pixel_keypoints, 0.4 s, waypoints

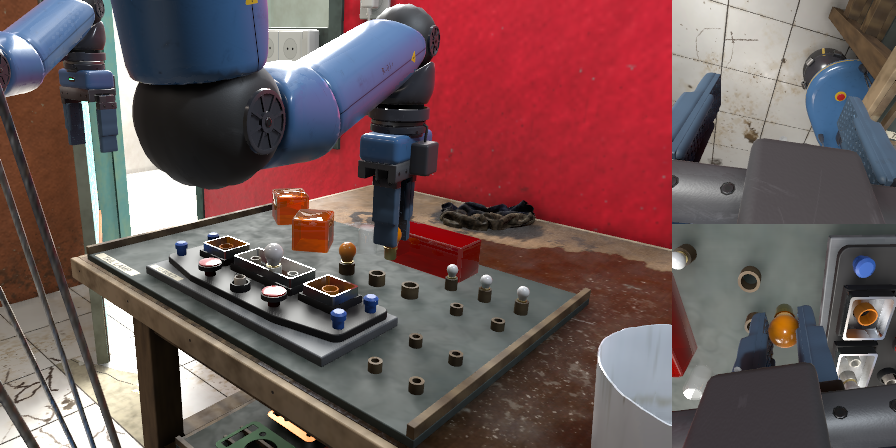R 68 10 692, -3 95 30, -54 24 -81, 22. L -432 -147 1005, -3 95 30, 79 21 -58, 94. Base. Camera 320, 3 -95 -30

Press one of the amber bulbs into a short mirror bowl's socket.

R506375440508526431498533455 L250271499 B500500500
